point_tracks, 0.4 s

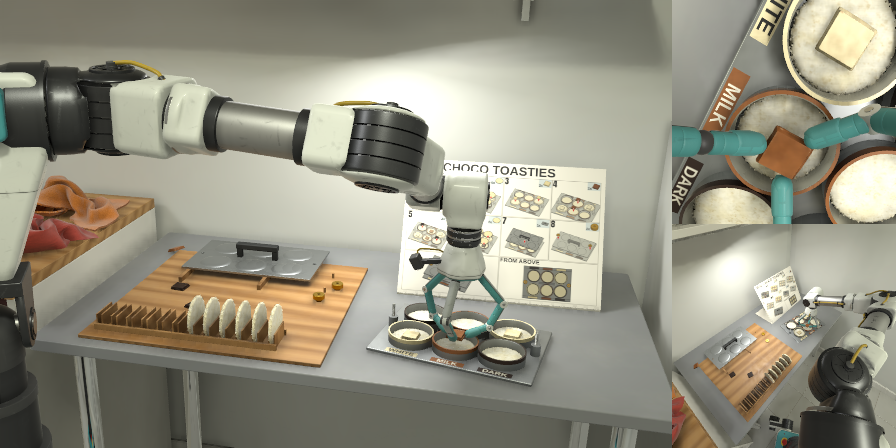R 217 225 1356, -2 95 32, 41 -28 87, 31, tips 0 -20 166, 21 10 167, -20 10 167. Base. Camera 1421, 1 -95 -32
0: (459.0, 285.6, 1.318)
1: (450.4, 352.2, 1.334)
2: (458.0, 340.3, 1.378)
3: (0.000, -0.020, 0.166)
4: (0.021, 0.010, 0.167)
5: (-0.020, 0.010, 0.167)
base: (0.000, 0.000, 0.000)

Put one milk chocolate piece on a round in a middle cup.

0: (457.7, 290.2, 1.319)
1: (449.7, 357.2, 1.334)
2: (457.1, 344.1, 1.381)
3: (0.000, -0.025, 0.167)
4: (0.021, 0.012, 0.167)
5: (-0.021, 0.012, 0.167)
